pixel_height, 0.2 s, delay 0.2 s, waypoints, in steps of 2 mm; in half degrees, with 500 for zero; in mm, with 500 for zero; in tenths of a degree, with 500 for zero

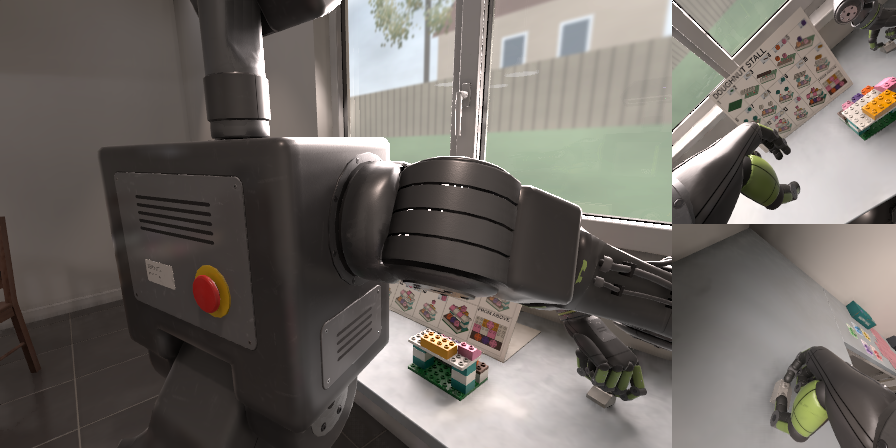R 476 456 549, 0 100 0, 35 0 -94, 11, tips 17 29 107, 17 65 108, 6 44 66, -10 42 58, -21 41 53. L 28 288 757, 0 100 0, -81 0 -58, 40, tips 15 -19 125, 24 -74 126, 6 -74 125, -10 -40 66, -21 -39 59. Base. Camera 1234, -1 22 97, 100 3 0

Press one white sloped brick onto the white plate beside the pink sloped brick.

R603380400499500500489t500504498i500497499m500500499r500500500l500500499 L351270473500500502501t500500500i500500500m500500500l500500500 B500500500
